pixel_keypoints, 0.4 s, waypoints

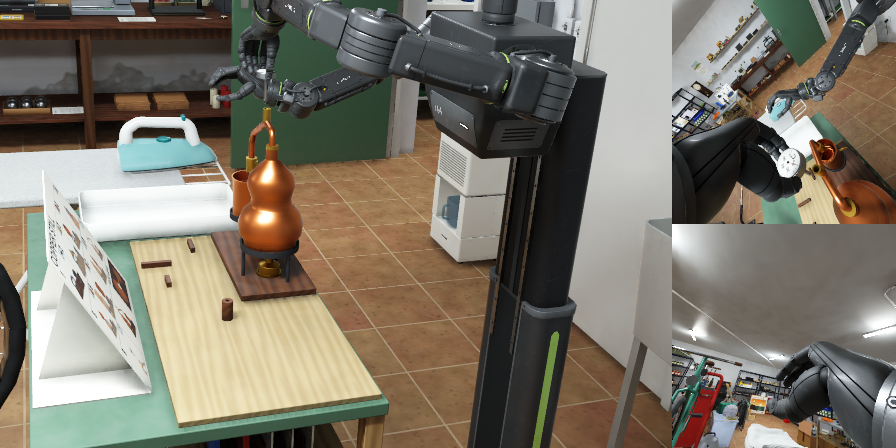R -271 -306 1995, -88 41 -22, -41 -91 -6, 24, tips 12 21 105, 18 57 106, 3 57 105, -11 58 102, -23 60 91. L -141 -302 1733, -6 92 39, 39 38 -84, 30, tips 12 -19 104, 18 -63 106, 3 -60 105, -11 -56 102, -24 -58 91. Base. Camera 856, 6 -92 -39

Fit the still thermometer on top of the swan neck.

R428270500386314500376284499t500500500m500500500l500500500 L432186509434279513428274505t501485496i499512498m501504499r500500500l500500500 B500500500
